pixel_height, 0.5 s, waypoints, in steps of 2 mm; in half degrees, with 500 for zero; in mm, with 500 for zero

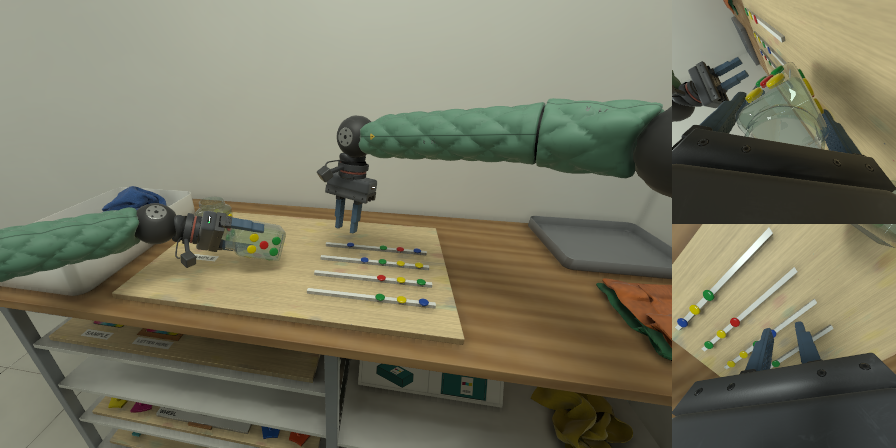R 26 333 655, -9 99 -10, -82 -2 57, 31. L -201 364 644, 89 34 29, -44 77 46, 100. Camera 1263, 0 45 89, 100 0 0

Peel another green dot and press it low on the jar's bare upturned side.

R380244439509461491500 L252237450517506506490
